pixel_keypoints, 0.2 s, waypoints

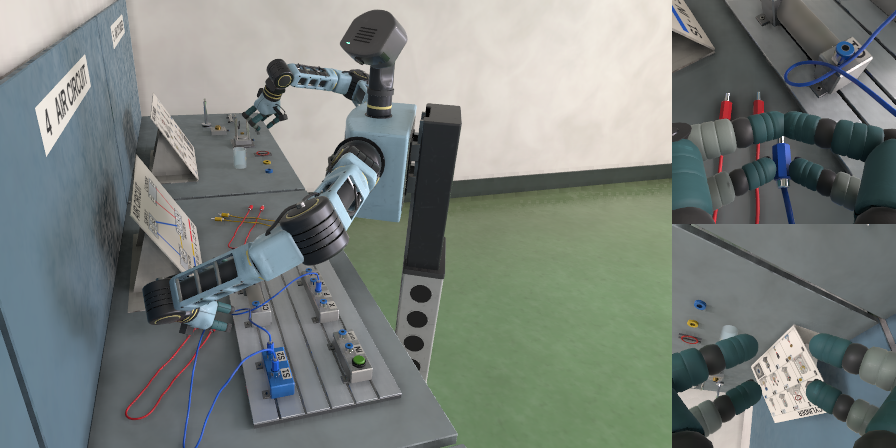R -260 -326 1668, -40 61 69, -68 30 -67, 29, tips 19 -23 109, 19 23 109, -19 23 109, -19 -23 109. L -268 202 1091, 17 29 94, 96 16 -23, 0, tips 19 5 107, 19 -5 107, -19 -12 108, -19 11 108. Base. Camera 1586, 4 -89 -45

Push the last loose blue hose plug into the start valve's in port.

R433313500427353498418356502t500500500i500500500m500500500r500500500 L348572473378612459371609462t500494495i500511491m500513490r500487490 B500500499
